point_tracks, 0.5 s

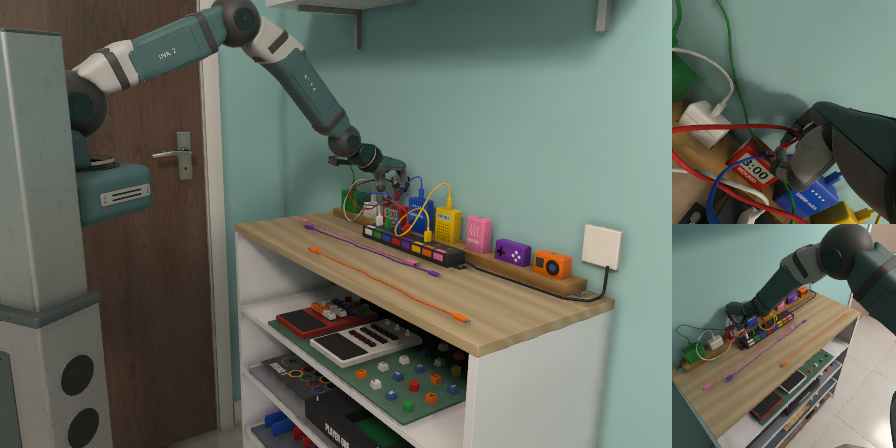R 158 -65 1458, 30 87 40, 76 -47 46, 2, tips 18 34 107, 18 57 109, 6 45 63. Base. Camera 376, 1 -97 -24
0: (385.1, 153.7, 1.410)
1: (394.4, 199.2, 1.453)
2: (400.5, 195.4, 1.463)
3: (0.018, 0.034, 0.107)
4: (0.018, 0.057, 0.109)
5: (0.006, 0.045, 0.063)
base: (0.000, 0.000, 0.000)

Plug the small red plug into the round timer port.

0: (383.6, 153.8, 1.413)
1: (393.0, 199.0, 1.457)
2: (398.8, 195.4, 1.466)
3: (0.021, 0.060, 0.089)
4: (0.025, 0.033, 0.091)
